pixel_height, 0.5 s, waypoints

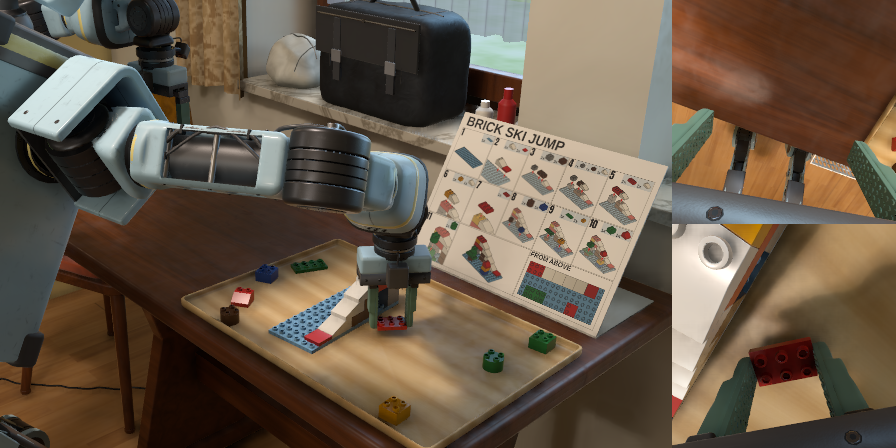R 101 678 1194, 0 100 0, 99 0 11, 47. L -320 466 1524, 0 100 0, 80 0 -60, 110. Base. Camera 711, 1 39 92, 100 -2 0

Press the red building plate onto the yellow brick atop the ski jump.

R387252122500438500490 L160128245 B500500500
